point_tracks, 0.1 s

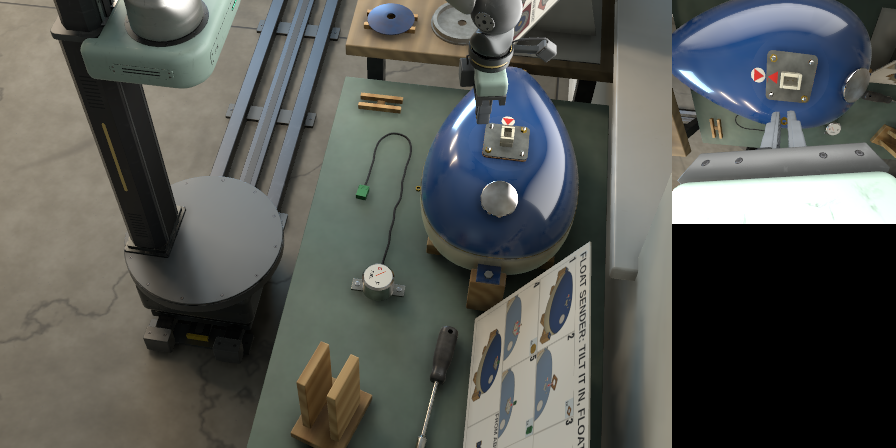R 247 -187 1550, 4 60 80, 1 80 -60, 9. Camera 1399, -4 -60 -80
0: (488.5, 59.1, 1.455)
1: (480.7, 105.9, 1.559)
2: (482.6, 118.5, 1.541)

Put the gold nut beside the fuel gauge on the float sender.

0: (499.2, 55.2, 1.469)
1: (490.7, 102.6, 1.573)
2: (492.9, 113.7, 1.557)
